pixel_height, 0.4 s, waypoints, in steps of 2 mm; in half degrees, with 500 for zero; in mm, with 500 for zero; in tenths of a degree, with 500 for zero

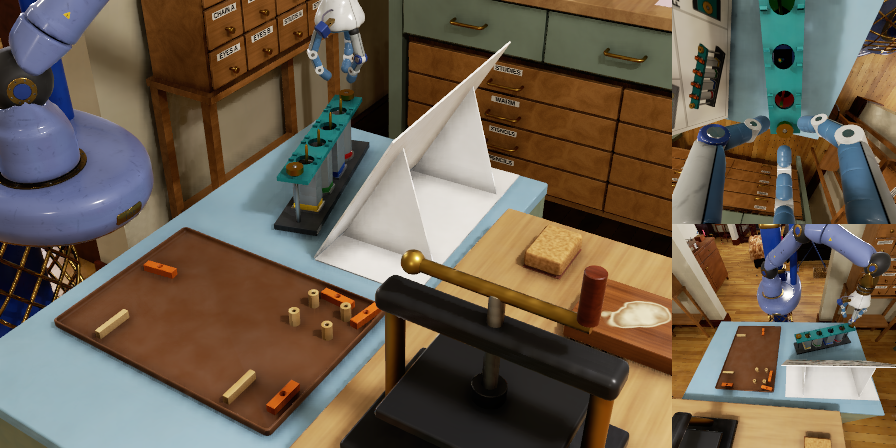R -13 674 1506, -1 100 -1, -65 0 76, 37, tips 0 -27 146, 23 13 147, -23 14 147. Base. Camera 1660, -2 56 83, 100 3 0

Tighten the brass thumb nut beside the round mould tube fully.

R345065493500466500501t500500500i500500500m500500500 B500500500
